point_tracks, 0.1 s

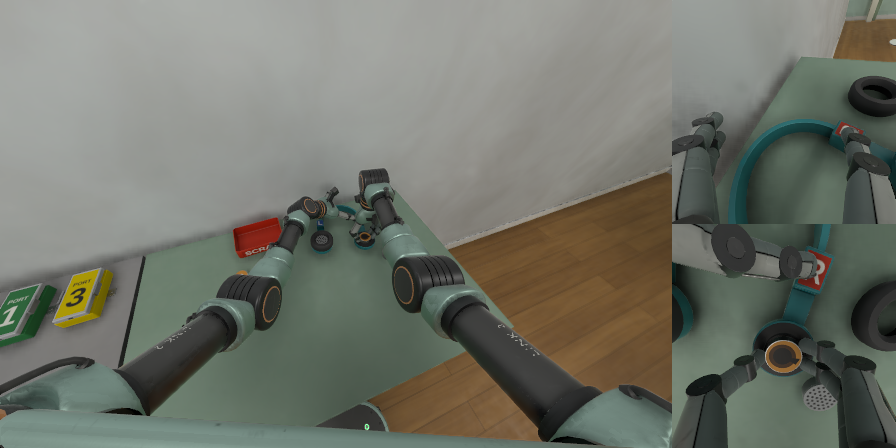R 103 41 800, 0 67 74, 89 -34 31, 36, tips 0 -28 146, 12 24 147, -12 24 147. L 30 -69 876, 56 -13 82, 67 65 -35, 126, tips 0 74 146, 12 -74 147, -12 -74 147. Base. Camera 1461, 0 -67 -74
0: (367.9, 210.4, 0.711)
1: (357.5, 237.6, 0.791)
2: (370.9, 231.9, 0.808)
3: (0.000, -0.028, 0.146)
4: (0.012, 0.024, 0.147)
5: (-0.012, 0.024, 0.147)
10: (324.2, 207.4, 0.778)
11: (356.0, 217.4, 0.850)
12: (330.3, 193.7, 0.902)
13: (0.000, 0.074, 0.146)
14: (0.012, -0.074, 0.147)
15: (-0.012, -0.074, 0.147)
base: (0.000, 0.000, 0.000)

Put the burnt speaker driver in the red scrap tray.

0: (367.9, 210.4, 0.712)
1: (358.5, 237.2, 0.793)
2: (369.9, 232.3, 0.808)
3: (0.000, -0.020, 0.143)
4: (0.012, 0.019, 0.145)
5: (-0.012, 0.019, 0.146)
10: (324.6, 208.7, 0.781)
11: (355.8, 219.0, 0.855)
12: (330.4, 194.8, 0.905)
13: (0.000, 0.075, 0.145)
